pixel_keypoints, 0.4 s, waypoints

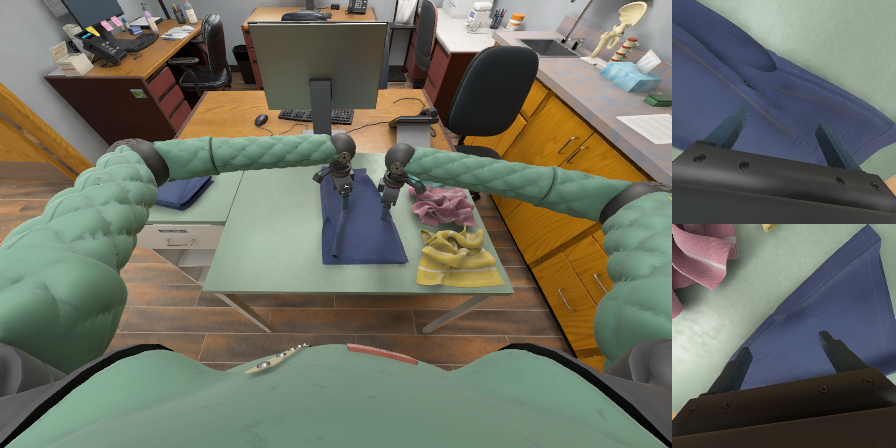R 183 -62 803, 0 58 82, -32 77 -54, 94. L 15 -101 830, 0 58 82, -31 -78 55, 93. Base. Head 0 54. Camera 1508, 0 -57 -82

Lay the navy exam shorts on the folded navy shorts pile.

R547444570540461562543496562 L498444533497460530497495528 B500500500
